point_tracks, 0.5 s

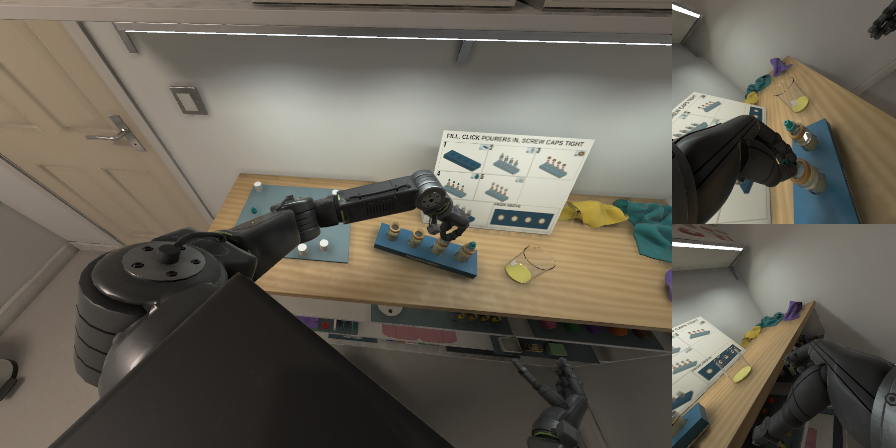R 431 295 473, 2 -54 84, 100 2 -1, 81, tips 13 -10 103, 18 89 104, 4 90 105, -11 90 102, -24 88 86. L 310 35 622, 9 61 79, -100 8 5, 3, tips 12 -31 105, 19 -43 105, 5 -50 106, -8 -35 48, -18 -35 44. Base. Head 36 52. Camera 1474, 0 -61 -79
0: (593.8, 439.4, 0.372)
1: (515.3, 362.1, 0.473)
2: (563.3, 363.1, 0.473)
3: (0.013, -0.010, 0.103)
4: (0.018, 0.089, 0.104)
5: (0.004, 0.090, 0.105)
6: (-0.011, 0.090, 0.102)
7: (-0.024, 0.088, 0.086)
10: (462.0, 206.5, 0.528)
11: (442.2, 235.8, 0.623)
12: (450.9, 235.2, 0.622)
13: (0.012, -0.031, 0.105)
14: (0.019, -0.043, 0.105)
15: (0.005, -0.050, 0.106)
16: (-0.008, -0.035, 0.048)
17: (-0.018, -0.035, 0.044)
base: (0.000, 0.000, 0.000)
head: (0.626, 0.910)

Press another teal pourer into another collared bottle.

0: (593.7, 439.0, 0.372)
1: (515.3, 361.9, 0.474)
2: (563.2, 362.9, 0.473)
10: (461.7, 207.0, 0.530)
11: (442.5, 236.1, 0.625)
12: (449.9, 235.6, 0.624)
13: (0.011, -0.035, 0.103)
14: (0.019, -0.042, 0.104)
15: (0.005, -0.046, 0.104)
